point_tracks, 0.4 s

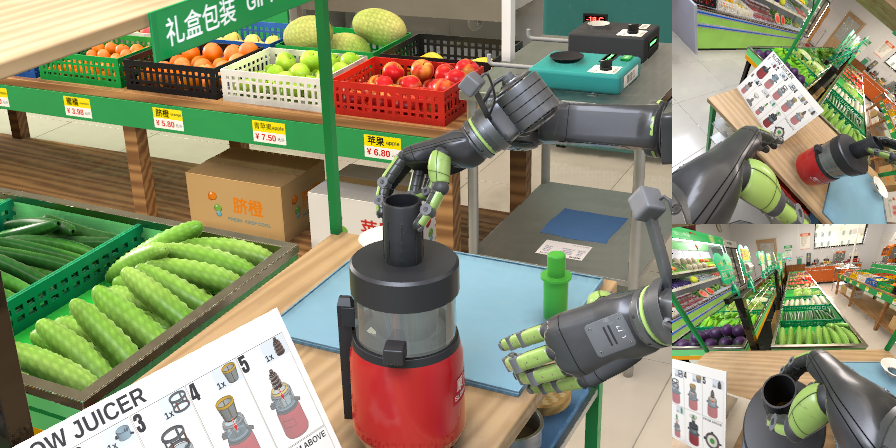R 88 -12 1428, -40 91 -12, -72 -23 65, 43, tips 16 15 125, 25 72 125, 6 74 126, -10 41 57, -22 41 52. L 235 106 1126, -5 6 100, 89 -45 7, 96, tips 15 12 123, 21 -106 124, 4 -106 125, -13 -107 122, -28 -104 102. Base. Camera 905, -6 -92 -40
0: (435.6, 133.4, 1.442)
1: (419.1, 219.7, 1.408)
2: (383.2, 209.0, 1.449)
3: (0.016, 0.015, 0.125)
4: (0.025, 0.072, 0.125)
5: (0.006, 0.074, 0.126)
6: (-0.010, 0.041, 0.057)
7: (-0.022, 0.041, 0.052)
10: (590.7, 328.0, 1.007)
11: (606.1, 298.8, 1.130)
12: (509.5, 348.5, 1.122)
13: (0.015, 0.012, 0.123)
14: (0.021, -0.106, 0.124)
15: (0.004, -0.106, 0.125)
16: (-0.013, -0.107, 0.122)
17: (-0.028, -0.104, 0.102)
base: (0.000, 0.000, 0.000)

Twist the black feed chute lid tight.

0: (438.3, 133.8, 1.439)
1: (415.1, 218.8, 1.412)
2: (388.5, 209.9, 1.445)
3: (0.020, 0.061, 0.108)
4: (0.021, 0.047, 0.117)
5: (0.005, 0.047, 0.115)
6: (-0.010, 0.043, 0.056)
7: (-0.021, 0.042, 0.051)
10: (591.5, 327.0, 1.007)
11: (606.8, 298.1, 1.131)
12: (510.2, 347.8, 1.122)
